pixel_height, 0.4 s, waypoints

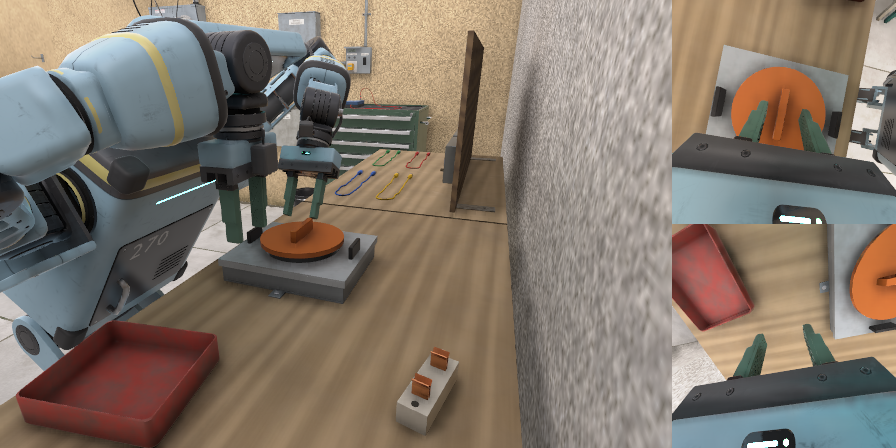R -123 199 517, 0 100 0, 35 0 94, 52. L -67 249 727, -17 87 -46, -93 1 36, 44. Base. Camera 371, 0 36 93, 100 0 0

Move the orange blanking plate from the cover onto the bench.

R247225172500500500500 L302225089499499500500 B500500500
